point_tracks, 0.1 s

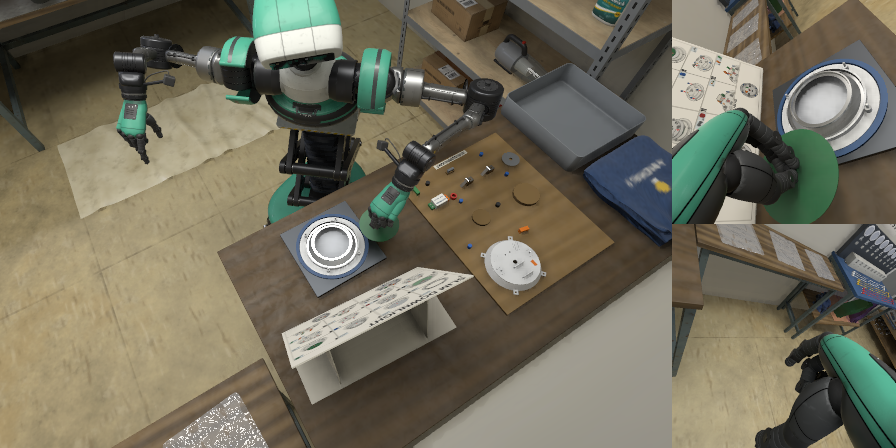R -513 -216 1131, 3 50 87, -17 86 -49, 55, tips 15 -1 125, 15 94 125, 6 43 74, -10 40 66, -22 39 60. L 120 -11 1115, 3 50 86, 72 -61 33, 0, tips 15 -38 124, 23 -50 125, 6 -54 125, -10 -42 58, -22 -41 53. Base. Camera 1870, -3 -50 -87
0: (131.8, 114.6, 1.027)
1: (156.8, 136.0, 1.150)
2: (146.5, 156.3, 1.113)
3: (0.015, -0.001, 0.125)
4: (0.015, 0.094, 0.125)
5: (0.006, 0.043, 0.074)
6: (-0.010, 0.040, 0.066)
7: (-0.022, 0.039, 0.060)
10: (381.8, 194.4, 1.011)
11: (381.0, 216.7, 1.118)
12: (376.1, 221.1, 1.112)
13: (0.015, -0.038, 0.124)
14: (0.023, -0.050, 0.125)
15: (0.006, -0.054, 0.125)
16: (-0.010, -0.042, 0.058)
17: (-0.022, -0.041, 0.053)
base: (0.000, 0.000, 0.000)

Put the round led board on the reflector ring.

4: (0.015, 0.094, 0.126)
5: (0.006, 0.043, 0.075)
6: (-0.010, 0.040, 0.067)
7: (-0.021, 0.039, 0.060)
10: (359.7, 197.8, 1.005)
11: (361.2, 220.2, 1.112)
12: (356.1, 224.6, 1.105)
13: (0.015, -0.043, 0.122)
14: (0.023, -0.048, 0.124)
15: (0.006, -0.051, 0.123)
17: (-0.021, -0.041, 0.052)
